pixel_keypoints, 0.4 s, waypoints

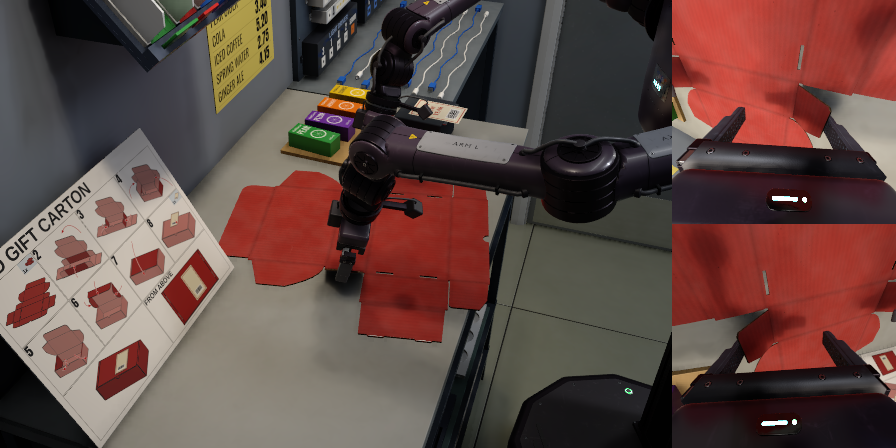R 58 -113 1542, -24 92 32, -14 29 -95, 110. L 19 40 1339, -15 53 84, -14 83 -55, 110. Base. Camera 891, -1 -80 -60

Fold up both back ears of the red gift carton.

R542333479528404477524428505 L524454514507550510514493501 B500500500
